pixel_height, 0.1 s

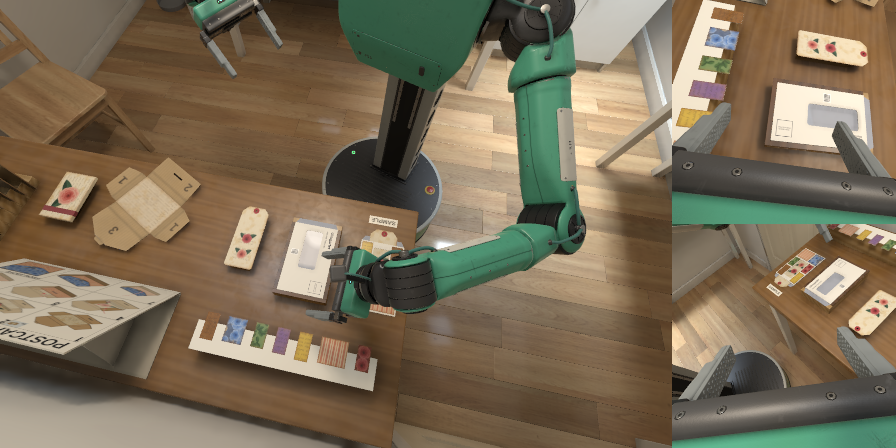R -172 474 599, 56 61 -57, -74 5 -67, 110. L -31 635 156, -68 71 17, 24 -1 97, 110. Base. Camera 781, 0 91 41, 100 0 0

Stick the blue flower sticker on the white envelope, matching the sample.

R254055308500500500500 L316285136498496492500 B500500500
